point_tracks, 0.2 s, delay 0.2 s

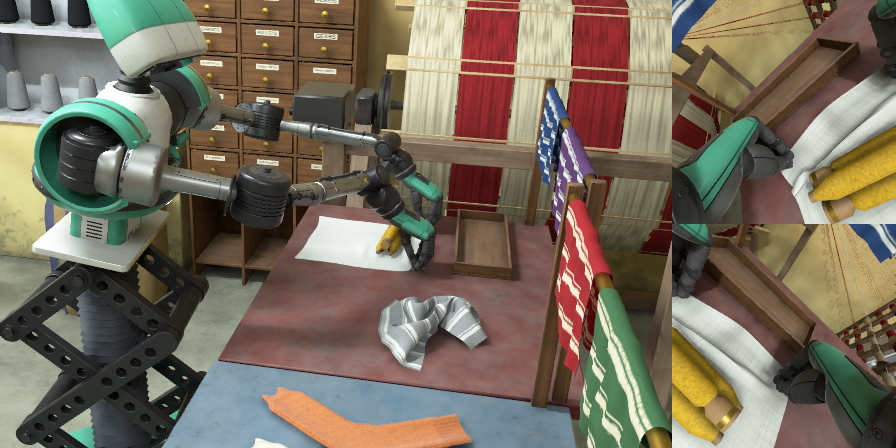R 177 84 1623, -1 92 39, 100 2 -4, 0, tips 14 46 124, 22 50 126, 4 47 125, -12 47 122, -28 49 109. L 220 5 1812, -2 92 38, -96 -12 26, 0, tips 14 -43 125, 21 -52 126, 4 -50 126, -13 -47 122, -28 -49 110. Base. Camera 1513, 3 -92 -39
0: (417.2, 210.8, 1.575)
1: (409.9, 260.5, 1.623)
2: (418.9, 260.7, 1.622)
3: (0.014, 0.046, 0.124)
4: (0.022, 0.050, 0.126)
5: (0.004, 0.047, 0.125)
6: (-0.012, 0.047, 0.122)
7: (-0.028, 0.049, 0.109)
10: (426.4, 179.5, 1.766)
11: (419.3, 224.5, 1.814)
12: (427.3, 225.5, 1.809)
13: (0.014, -0.043, 0.125)
14: (0.021, -0.052, 0.126)
15: (0.004, -0.050, 0.126)
16: (-0.013, -0.047, 0.122)
17: (-0.028, -0.049, 0.110)
base: (0.000, 0.000, 0.000)

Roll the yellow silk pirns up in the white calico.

0: (417.5, 211.3, 1.576)
1: (410.1, 260.9, 1.624)
2: (419.2, 261.2, 1.623)
3: (0.018, 0.065, 0.115)
4: (0.020, 0.037, 0.120)
5: (0.005, 0.042, 0.122)
6: (-0.012, 0.048, 0.121)
10: (427.5, 180.5, 1.766)
11: (420.0, 225.3, 1.815)
12: (427.9, 226.4, 1.810)
13: (0.015, -0.045, 0.124)
14: (0.021, -0.050, 0.125)
15: (0.004, -0.052, 0.124)
16: (-0.013, -0.052, 0.122)
17: (-0.028, -0.053, 0.110)
